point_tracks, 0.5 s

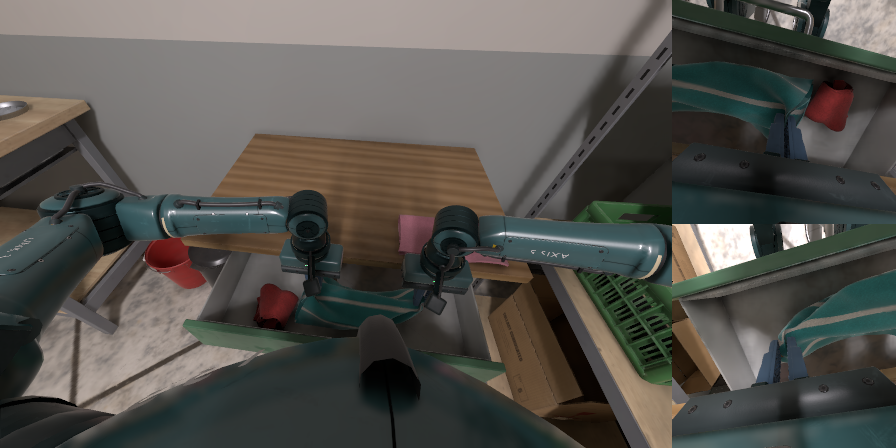R 179 158 526, 0 71 71, -99 -10 10, 11. L -45 133 543, 0 71 71, -99 -10 10, 3. Base. Camera 1293, 0 -68 -73
0: (437.3, 264.8, 0.441)
1: (428.6, 299.8, 0.524)
2: (413.3, 297.9, 0.527)
10: (310.6, 249.4, 0.458)
11: (309.0, 284.1, 0.544)
12: (319.5, 285.5, 0.542)
base: (0.000, 0.000, 0.000)

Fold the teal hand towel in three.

0: (443.9, 215.5, 0.375)
1: (429.5, 262.1, 0.461)
2: (418.3, 260.8, 0.464)
10: (296.2, 199.8, 0.393)
11: (298.1, 246.7, 0.481)
12: (308.4, 247.9, 0.480)
